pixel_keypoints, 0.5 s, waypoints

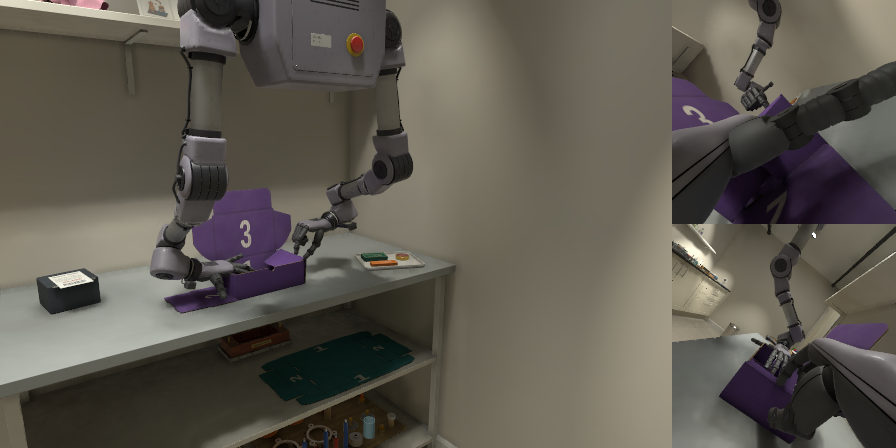R -111 91 1415, -42 90 -15, -66 -41 -63, 17, tips 15 24 124, 22 69 125, 5 43 74, -11 40 66, -27 38 59. L -291 202 1291, 34 79 52, -72 57 -40, 96, tips 122 -1 32, 28 -127 113, 5 -132 118, -18 -127 112, -47 -134 65. Base. Camera 461, 0 -98 -21

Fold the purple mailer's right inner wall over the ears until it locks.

R471491483458545482450538481t500500500i500500500m500500500r500500500l500500500 L381562498384627498416588498t500501500i500500500m500499500r500500500l500499495 B500500500
